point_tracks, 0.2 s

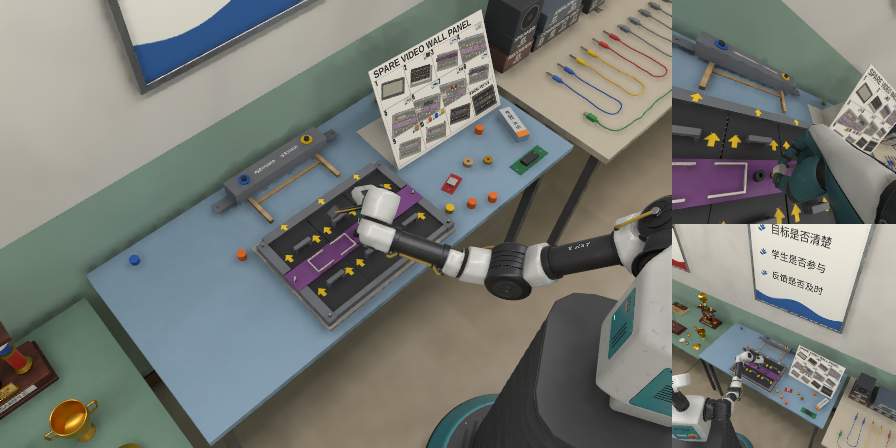R 64 -14 1552, 1 57 82, -20 -81 56, 2, tips 15 35 124, 16 59 125, 7 45 62, -10 43 56, -22 41 51. Base. Camera 1367, -1 -57 -82
0: (361.6, 188.3, 1.453)
1: (361.3, 220.9, 1.546)
2: (359.4, 214.0, 1.558)
3: (0.015, 0.035, 0.124)
4: (0.016, 0.059, 0.125)
5: (0.007, 0.045, 0.062)
6: (-0.010, 0.043, 0.056)
7: (-0.022, 0.041, 0.051)
base: (0.000, 0.000, 0.000)

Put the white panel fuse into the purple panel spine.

0: (357.5, 193.3, 1.456)
1: (357.1, 225.2, 1.549)
2: (355.4, 218.8, 1.560)
3: (0.019, 0.065, 0.110)
4: (0.022, 0.030, 0.110)
7: (-0.021, 0.041, 0.052)
